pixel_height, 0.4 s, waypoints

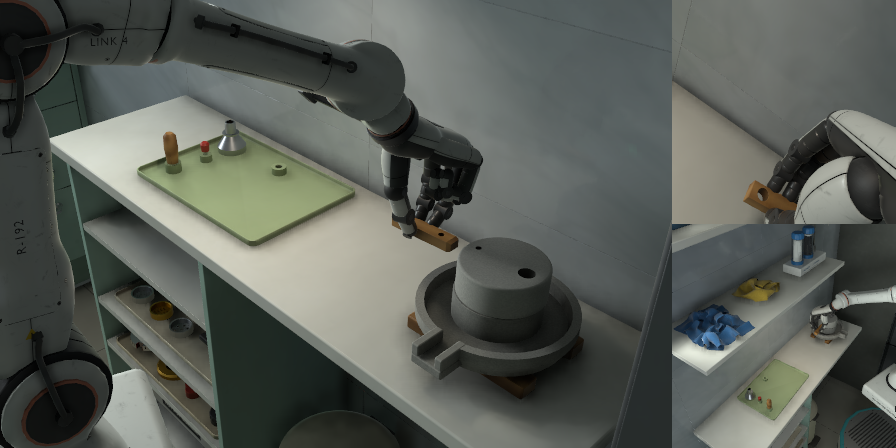R 117 593 950, 1 100 0, 74 -1 67, 14, tips 20 47 176, 33 82 177, 8 84 178, -14 61 80, -31 60 73. Camera 728, 0 53 85, 100 0 0

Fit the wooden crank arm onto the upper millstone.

R423220134501503499486t501523492i499489496m499489495r499500499l501500500
